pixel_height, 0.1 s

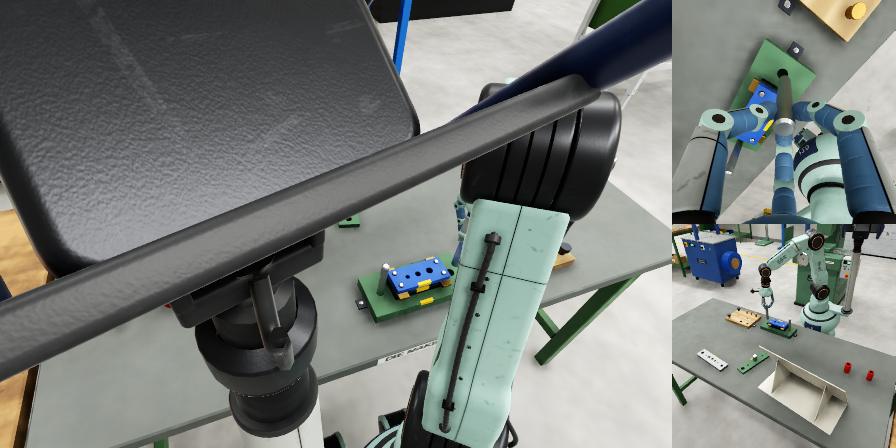R 301 588 539, 1 100 1, 39 0 -92, 14, tips 0 -16 146, 13 9 145, -11 6 145. Base. Camera 759, 2 73 69, 100 -3 0

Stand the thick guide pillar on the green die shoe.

R466235163500500500486t500514493i483489489m515491490 B500500500
